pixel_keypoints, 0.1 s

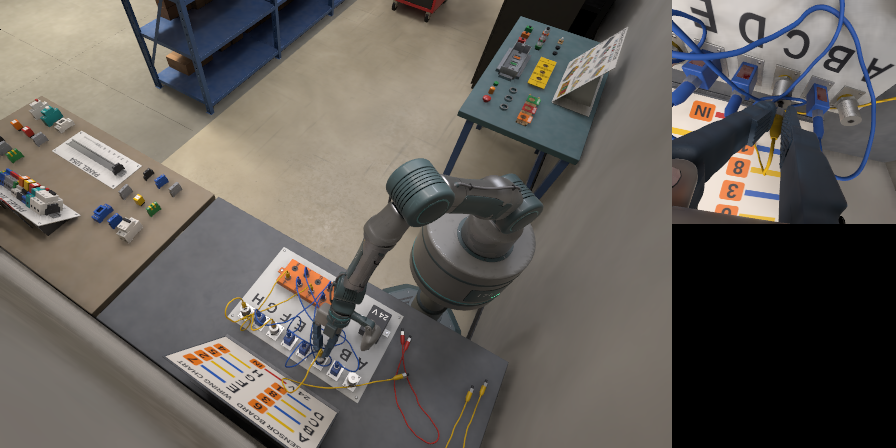R -34 380 1140, -29 84 46, 86 44 -27, 12. Base. Camera 1254, 5 -55 -84

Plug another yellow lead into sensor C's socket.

R499645503485686502490691505 B500500500
